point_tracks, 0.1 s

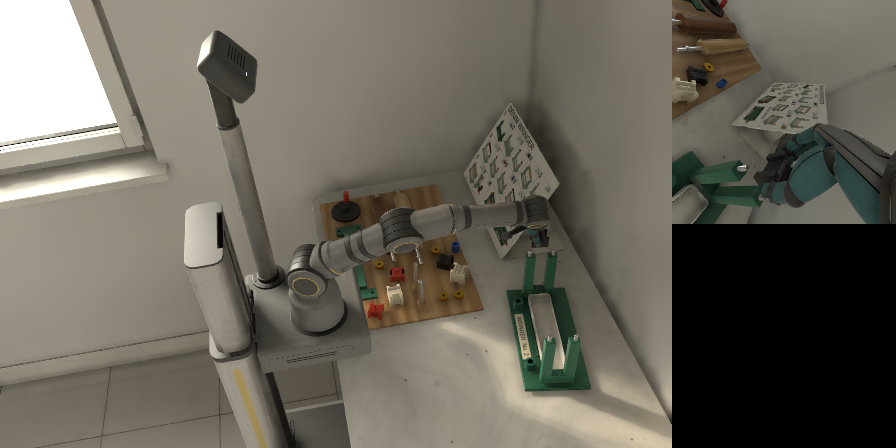R 514 32 1809, 36 69 63, 4 -68 73, 31, tips 13 17 104, 17 60 105, 4 61 105. Base. Camera 2283, -12 -73 -67
0: (526.1, 202.4, 1.734)
1: (536.8, 242.5, 1.791)
2: (533.3, 228.6, 1.828)
3: (0.013, 0.017, 0.104)
4: (0.017, 0.060, 0.105)
5: (0.004, 0.061, 0.105)
base: (0.000, 0.000, 0.000)

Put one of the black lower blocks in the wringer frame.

0: (529.8, 206.4, 1.744)
1: (540.1, 244.1, 1.805)
2: (537.7, 234.1, 1.832)
3: (0.015, 0.043, 0.096)
4: (0.017, 0.043, 0.100)
5: (0.004, 0.052, 0.102)
